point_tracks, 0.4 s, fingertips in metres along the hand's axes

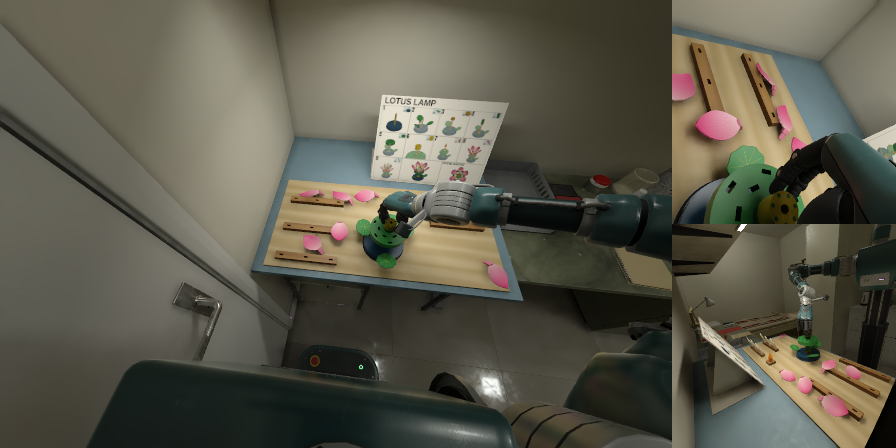R 156 -1 637, 2 53 85, -56 -70 44, 23, tips 14 28 124, 24 65 125, 7 67 125, -11 43 56, -22 42 51. Base. Head 7 58. Camera 684, 0 -53 -85
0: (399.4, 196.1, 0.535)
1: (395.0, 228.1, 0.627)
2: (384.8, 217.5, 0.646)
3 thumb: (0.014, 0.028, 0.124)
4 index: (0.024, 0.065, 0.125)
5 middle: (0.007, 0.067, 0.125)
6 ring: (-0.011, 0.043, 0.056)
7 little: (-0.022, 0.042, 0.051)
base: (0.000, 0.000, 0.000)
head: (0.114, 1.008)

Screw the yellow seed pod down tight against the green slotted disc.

0: (398.8, 195.2, 0.536)
1: (389.5, 226.4, 0.630)
2: (389.3, 218.1, 0.645)
3 thumb: (0.016, 0.041, 0.120)
4 index: (0.023, 0.059, 0.123)
5 middle: (0.006, 0.061, 0.123)
6 ring: (-0.010, 0.043, 0.056)
7 little: (-0.021, 0.041, 0.052)
